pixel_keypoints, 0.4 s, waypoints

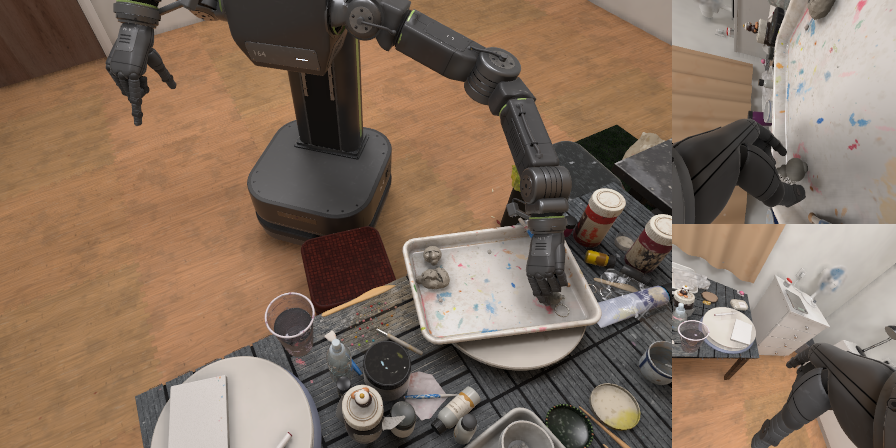R -297 -201 743, 8 62 78, -35 75 -56, 61, tips 13 -11 103, 13 89 104, 5 36 63, -9 34 55, -18 33 50. L 408 126 858, 50 77 39, 58 -63 51, 27, tips 12 -12 105, 13 -66 105, 5 -37 63, -8 -33 56, -18 -33 50. Camera 859, -8 -62 -78

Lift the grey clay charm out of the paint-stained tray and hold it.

R287213501334294502304341499t500500500i500500500m500500500r500499501l501500500 L691532509715591506708614509t500498500i500501500m500499500r500500501l500499500
